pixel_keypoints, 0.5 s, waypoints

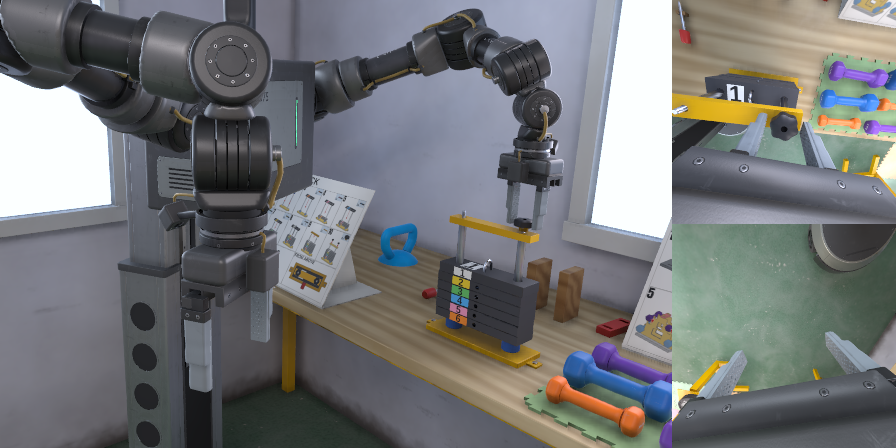R -107 133 645, -3 97 25, 36 -22 91, 110. L 355 -7 1165, -3 97 25, 58 22 -78, 47. Base. Camera 1308, 3 -97 -25

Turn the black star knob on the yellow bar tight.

R396524500 L693398500702492528669493473 B500500500
